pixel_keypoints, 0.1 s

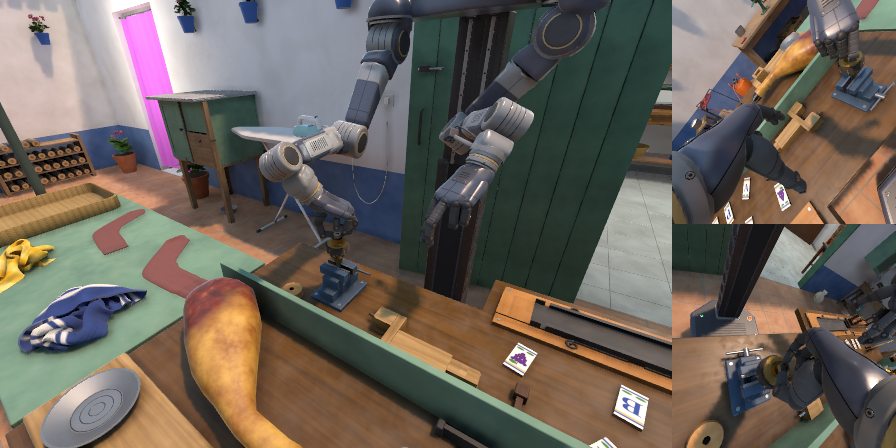R 4 35 762, 4 88 47, 98 -13 17, 7, tips 18 31 106, 18 62 108, 7 45 63, -10 43 56, -22 42 51. L 231 12 647, 4 88 47, 84 -29 47, 96, tips 15 12 123, 24 -105 124, 6 -106 125, -10 -40 66, -21 -39 59. Base. Camera 555, -4 -88 -46

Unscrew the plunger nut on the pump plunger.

R497452502493519508507521493t500496500i499504499m500500502r500500501l501500500 L617425501627496501590519501t500500500i500500500m500500500r500500500l500500500 B500500500
